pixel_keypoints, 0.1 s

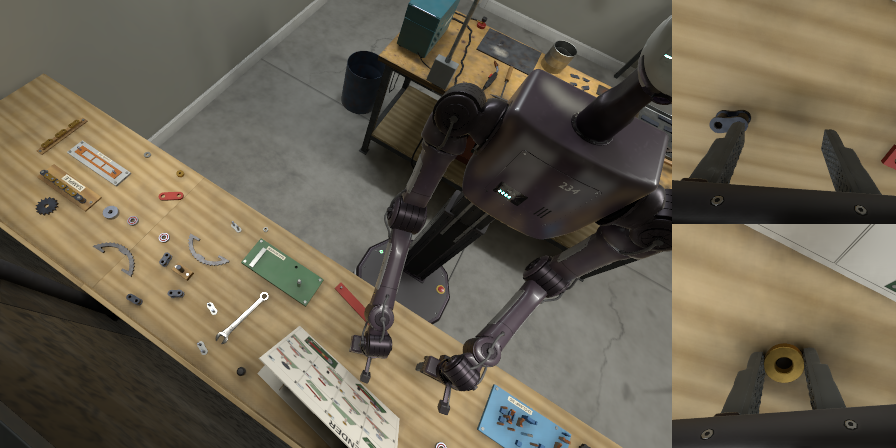R 90 412 1100, -11 41 90, -98 -21 -2, 33. L 285 451 1011, -11 41 90, -90 -43 9, 66. Base. Camera 1967, 11 -42 -90

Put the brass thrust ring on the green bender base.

R534681483534687485521683485 L609720500 B500500500
